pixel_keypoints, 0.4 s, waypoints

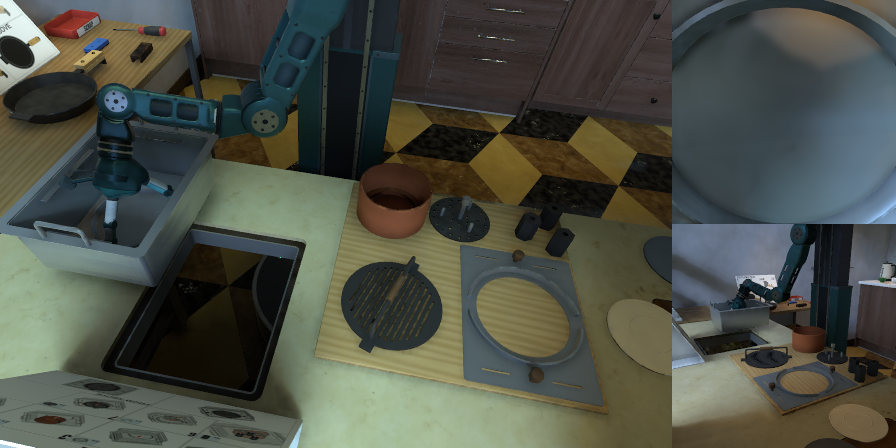R -425 -17 896, -5 67 74, 17 -72 67, 148, tips 0 -94 146, 82 48 146, -80 46 147. Base. Camera 1465, 5 -68 -73

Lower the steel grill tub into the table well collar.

R313457446310570447346478454t500532508i457475510m540477508 B500500500
